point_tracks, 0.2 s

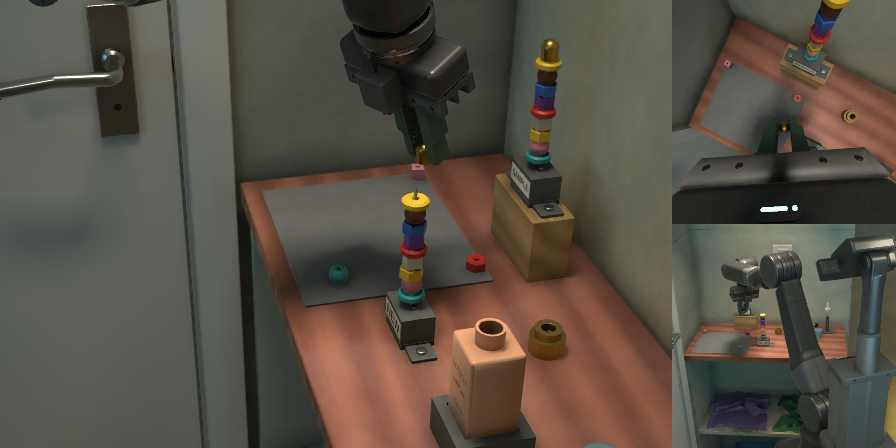R 84 -73 1021, 24 67 70, 70 37 -60, 16. Camera 1468, 0 -86 -51
0: (399.2, 41.6, 0.938)
1: (411.2, 137.5, 1.032)
2: (440.1, 150.0, 1.011)

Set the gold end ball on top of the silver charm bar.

0: (394.5, 37.1, 0.885)
1: (409.5, 139.8, 0.978)
2: (436.3, 151.8, 0.959)
